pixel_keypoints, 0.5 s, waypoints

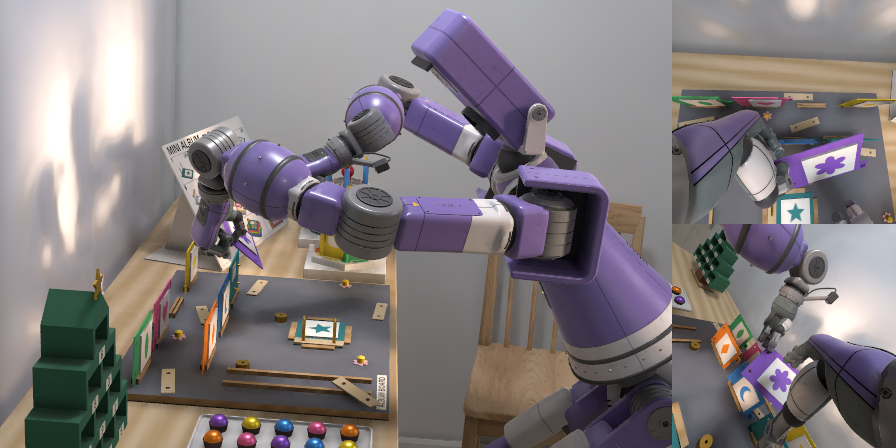R -92 -20 1923, -41 86 29, -80 -19 -57, 96, tips 15 -12 123, 23 106 124, 6 106 125, -10 40 66. L -181 39 1858, 51 48 72, 72 -70 -5, 0, tips 17 -39 106, 19 -51 108, 7 -44 63, -10 -43 56. Base. Camera 763, 6 -96 -28

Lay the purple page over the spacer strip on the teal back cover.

R475395482465489483417463479t500500500i499500500m499500500r500500500 L380531485431538488426553489t503482489i503516488m500499499r500500500 B500500500
